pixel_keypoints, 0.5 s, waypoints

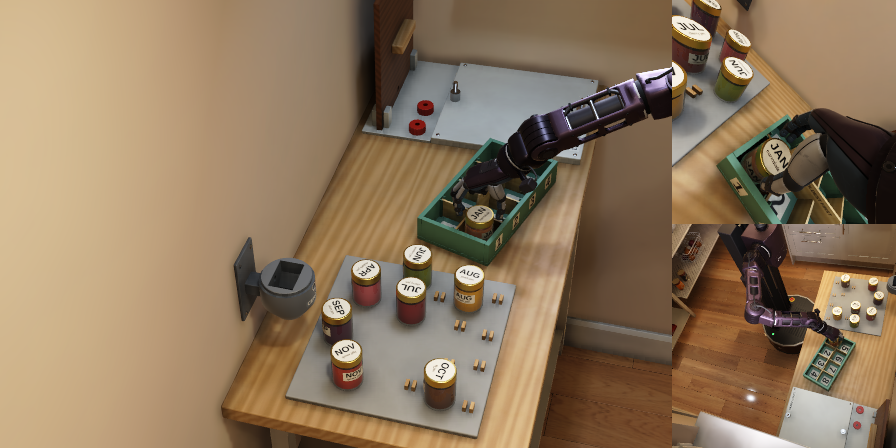R 262 -23 2017, 4 75 66, -96 -16 24, 58, tips 13 4 105, 20 75 105, 5 74 105, -9 34 53, -19 33 47. Base. Camera 1417, -4 -75 -66

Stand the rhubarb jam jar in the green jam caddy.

R610399469632480472585476468t500497500i500503500m500503500r500500502l501499502 B500500500
